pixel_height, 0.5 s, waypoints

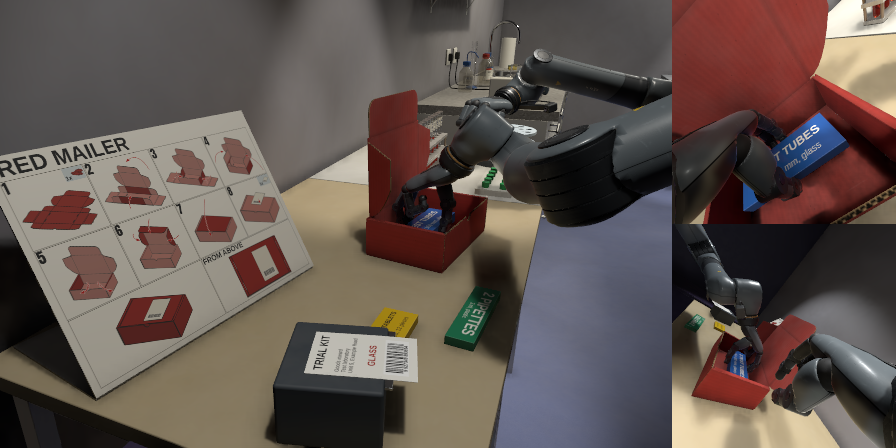R 296 246 1123, -46 83 -33, -68 -56 -48, 4, tips 17 32 123, 25 61 125, 6 44 75, -13 40 67. L 172 367 943, 1 100 -2, 84 -2 -54, 52, tips 17 -13 124, 27 -82 125, 6 -82 124, -14 -43 56. Base. Camera 404, 0 36 93, 100 1 0

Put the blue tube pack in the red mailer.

R471142158500500500501t500500500i500500500m500500500r500500500 L424235014500500500485t501483498i499509499m500508499r500500500 B500500500
